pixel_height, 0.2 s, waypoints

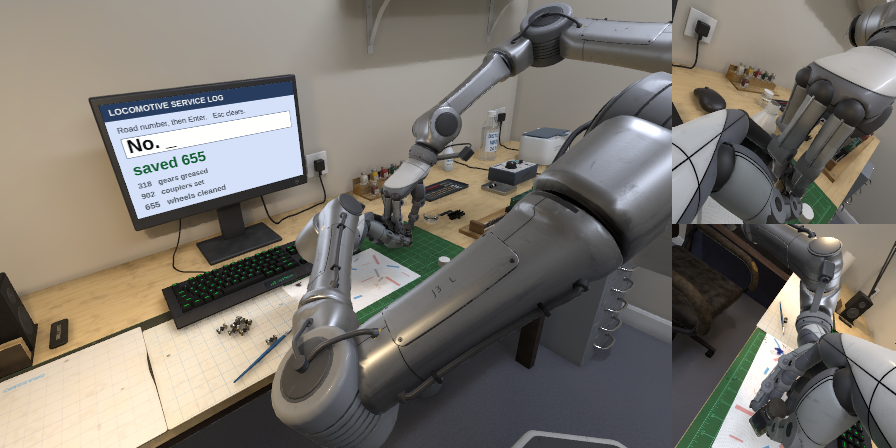R 126 372 728, 0 100 0, -87 0 -49, 13, tips 16 32 134, 27 64 135, 7 59 134, -11 46 60. L 125 396 729, 90 43 9, 10 0 -99, 19, tips 15 -31 135, 26 -65 136, 8 -67 136, -11 -47 60. Camera 505, -3 44 90, 100 8 0

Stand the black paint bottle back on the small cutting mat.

R403226133500500500487t504532487i496483493m499488493 L402235109500490500485t495474491i499510496m499510496r500501500
